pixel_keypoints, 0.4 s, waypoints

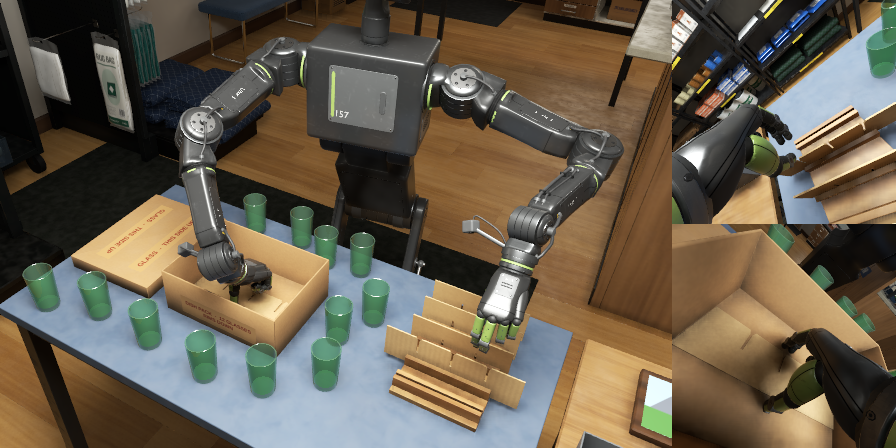R -202 168 1377, -3 79 61, 48 -53 70, 88, tips 15 -5 125, 24 98 126, 6 98 125, -10 40 66, -22 39 60. L 275 210 1107, -4 83 56, 49 -47 74, 20, tips 15 -29 124, 23 -64 125, 7 -64 126, -10 -40 66, -22 -39 60. Base. Camera 981, 3 -80 -60

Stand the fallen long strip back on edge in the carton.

R408551502397633500426587504t500500500i500500500m500500500r500501500l500501499 L659593500650657502643678498t500500500i500500500m500500500r500500500l500500500 B500500500
